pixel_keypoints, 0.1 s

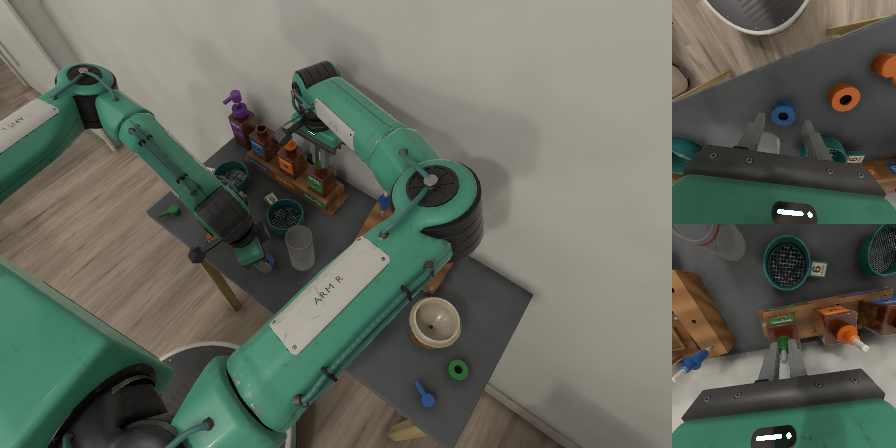R -34 -147 882, 0 50 87, -80 -52 30, 13. L -168 73 873, 16 44 88, -39 -79 47, 54. Base. Camera 1617, 0 -51 -86

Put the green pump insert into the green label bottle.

R482346501493411498475395503 L405513500 B500500500
